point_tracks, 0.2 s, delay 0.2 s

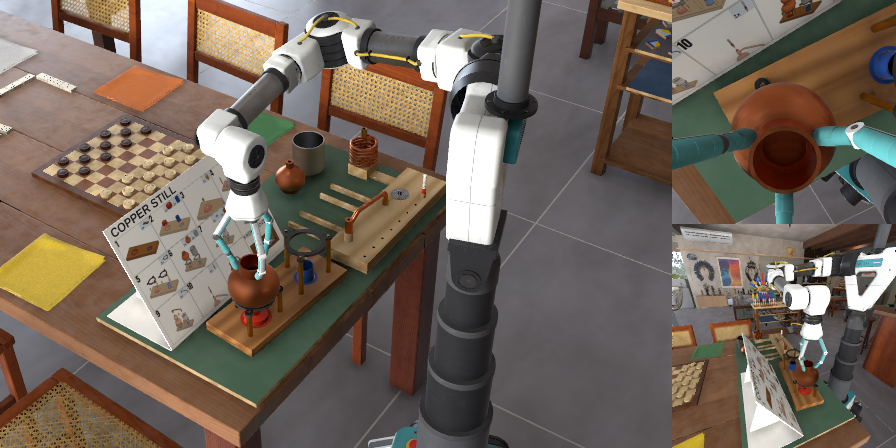R -176 87 1982, 1 78 63, 100 4 -6, 51, tips 0 -32 199, 29 17 199, -26 16 200. Base. Camera 1496, 0 -78 -63
0: (247.3, 219.6, 1.907)
1: (234.6, 263.6, 1.984)
2: (268.1, 264.9, 1.980)
3: (0.000, -0.032, 0.199)
4: (0.029, 0.017, 0.199)
5: (-0.026, 0.016, 0.200)
base: (0.000, 0.000, 0.000)

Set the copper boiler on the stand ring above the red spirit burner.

0: (247.3, 219.2, 1.906)
1: (231.4, 263.2, 1.984)
2: (271.3, 264.7, 1.979)
3: (0.000, -0.040, 0.199)
4: (0.035, 0.020, 0.199)
5: (-0.034, 0.020, 0.200)
